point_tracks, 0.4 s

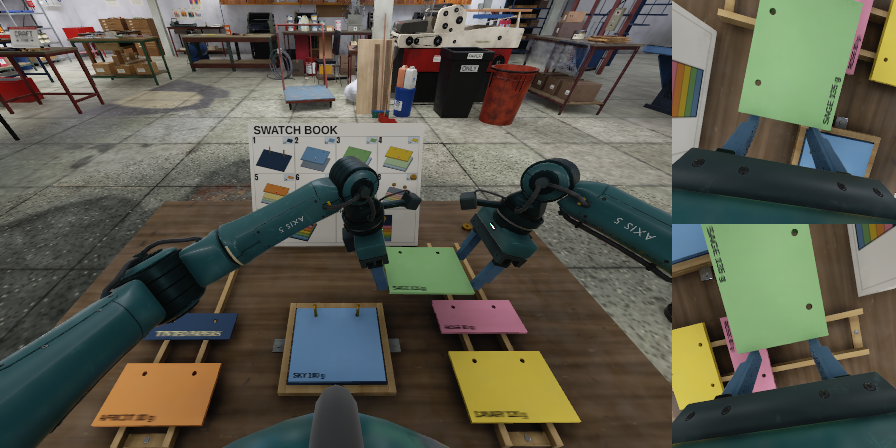R 265 88 521, -28 74 61, 0 -63 78, 66. L 86 89 520, 29 74 61, 1 64 -77, 66. Base. Head 0 39. Camera 476, 0 -77 -64
0: (508.8, 222.4, 0.449)
1: (476.8, 284.9, 0.488)
2: (459.8, 251.8, 0.555)
10: (365.1, 223.2, 0.446)
11: (381.4, 285.4, 0.487)
12: (375.5, 252.0, 0.553)
base: (0.000, 0.000, 0.000)
head: (0.001, 0.689)

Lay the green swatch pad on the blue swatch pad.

0: (466.3, 244.9, 0.406)
1: (436.3, 311.8, 0.445)
2: (422.6, 272.5, 0.512)
10: (315.7, 246.3, 0.404)
11: (336.6, 312.8, 0.444)
12: (336.0, 273.3, 0.511)
